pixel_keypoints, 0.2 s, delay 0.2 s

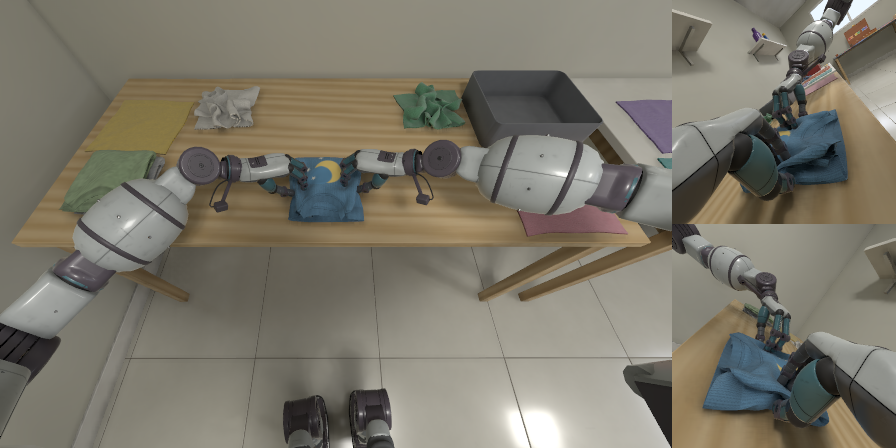R 48 -117 729, -42 31 86, -84 -50 -23, 24, tips 22 33 153, 30 77 155, 6 78 155. L -115 -104 724, 40 30 87, -82 54 19, 20, tips 21 -37 153, 30 -77 155, 6 -77 155. Base. Head -6 60. Camera 1384, 0 -50 -86

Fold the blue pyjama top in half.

R538408504520443501511435505t500507500i500491500m500492500 L433415505456449502463442507t500492500i500509500m500509500 B500500500
